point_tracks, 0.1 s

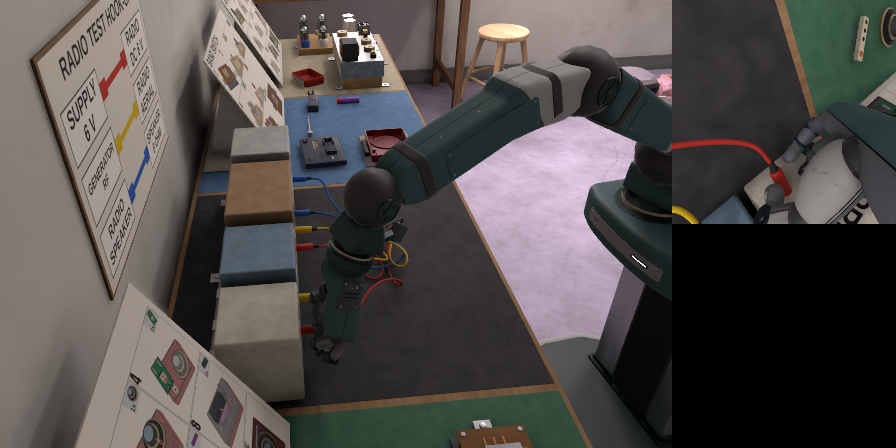R -33 156 846, -51 41 76, 11 90 -42, 16, tips 18 24 107, 17 68 108, 7 43 69. Base. Camera 655, -3 -82 -57
0: (356.3, 304.5, 0.755)
1: (311.5, 317.2, 0.854)
2: (313.7, 341.3, 0.839)
3: (0.018, 0.024, 0.107)
4: (0.017, 0.068, 0.108)
5: (0.007, 0.043, 0.069)
base: (0.000, 0.000, 0.000)

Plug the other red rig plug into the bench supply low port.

0: (372.3, 291.1, 0.735)
1: (322.8, 307.3, 0.831)
2: (325.6, 330.5, 0.816)
3: (0.018, 0.026, 0.106)
5: (0.007, 0.043, 0.074)
